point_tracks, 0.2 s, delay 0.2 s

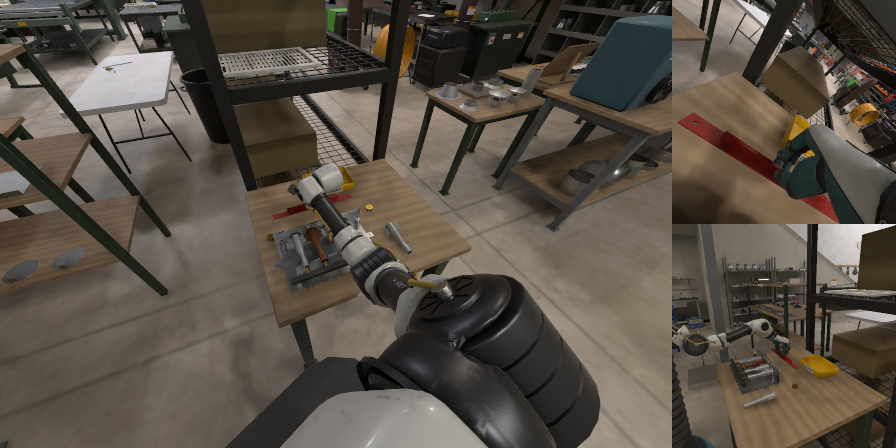R -83 -84 894, -4 61 79, -38 -74 55, 0, tips 16 40 123, 24 54 126, 7 54 125, -10 43 56, -22 42 51. Base. Head -42 47. Camera 682, 0 -68 -73
0: (311.2, 175.5, 0.799)
1: (313.5, 202.2, 0.889)
2: (311.7, 198.5, 0.900)
3: (0.016, 0.040, 0.123)
4: (0.024, 0.054, 0.126)
5: (0.007, 0.054, 0.125)
6: (-0.010, 0.043, 0.056)
7: (-0.022, 0.042, 0.051)
base: (0.000, 0.000, 0.000)
head: (-0.740, 0.820)

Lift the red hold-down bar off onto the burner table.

0: (312.2, 187.6, 0.838)
1: (314.3, 211.9, 0.928)
2: (312.6, 208.2, 0.939)
3: (0.023, 0.086, 0.090)
4: (0.017, 0.025, 0.109)
5: (0.004, 0.029, 0.108)
7: (-0.021, 0.042, 0.051)
